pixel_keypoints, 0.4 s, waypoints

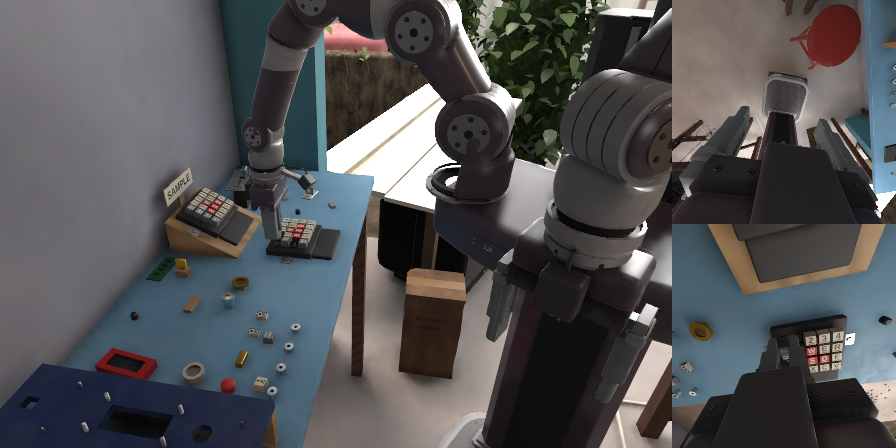R -134 13 986, 2 85 53, 19 -52 83, 17. L 203 121 435, 1 85 53, -72 -36 59, 94. Base. Camera 585, -1 -85 -53

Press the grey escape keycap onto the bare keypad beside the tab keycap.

R433442508435521512439510503 L746534500656645500776740500 B500500500
